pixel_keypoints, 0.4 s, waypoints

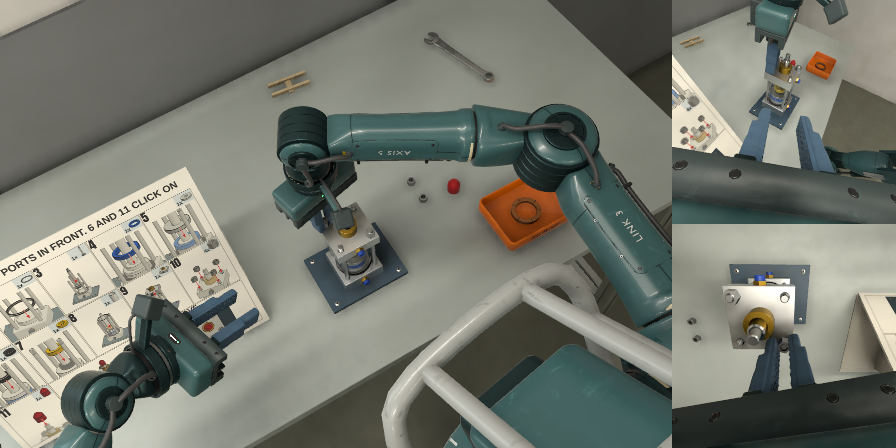R -18 -7 990, 11 47 88, -74 63 -25, 12. L -125 109 859, 63 -39 67, 74 55 -38, 30. Base. Camera 1019, -11 -47 -88

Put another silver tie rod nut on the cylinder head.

R476429501494493495481491507 L328698500 B500500500
